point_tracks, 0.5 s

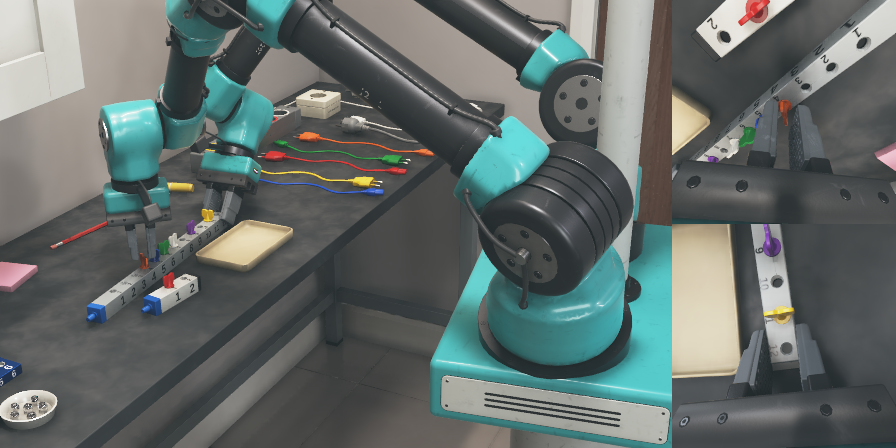R -203 -16 1777, -22 95 -21, -92 -13 38, 25. L -297 36 1574, 3 92 40, -98 11 -19, 15. Camera 714, -3 -92 -40
0: (234.8, 148.9, 1.803)
1: (229.2, 215.3, 1.769)
2: (206.6, 212.0, 1.786)
10: (133.1, 173.4, 1.526)
11: (130.2, 247.8, 1.570)
12: (153.0, 245.2, 1.577)

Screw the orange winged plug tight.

0: (234.9, 149.8, 1.804)
1: (222.9, 215.1, 1.774)
2: (212.8, 213.6, 1.781)
10: (133.7, 179.7, 1.529)
11: (130.7, 253.8, 1.574)
12: (153.4, 251.0, 1.581)
